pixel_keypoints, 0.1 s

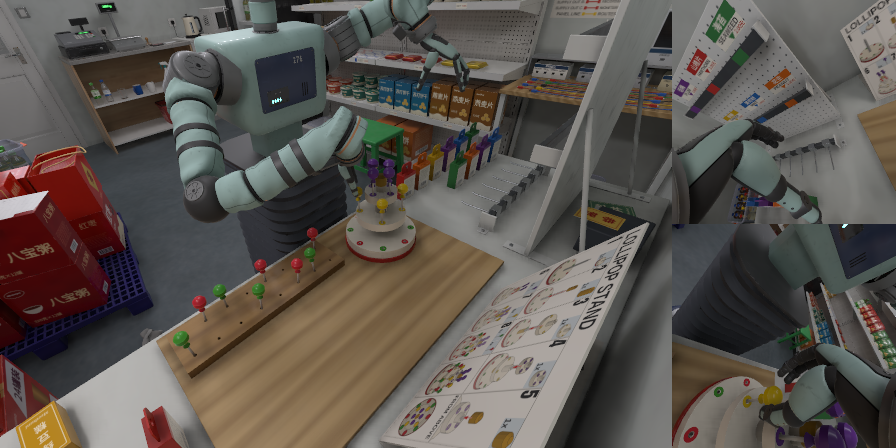R 41 -91 766, 29 74 61, -12 -60 79, 40, tips 13 12 105, 18 65 105, 3 66 106. L 250 -327 763, 7 79 61, -96 -12 26, 81, tips 13 10 103, 18 -89 104, 3 -90 105. Base. Camera 577, -7 -79 -61

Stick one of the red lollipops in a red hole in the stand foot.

R492383501505461496504439504t500500500i500500500m500500500 L610208500 B500500500
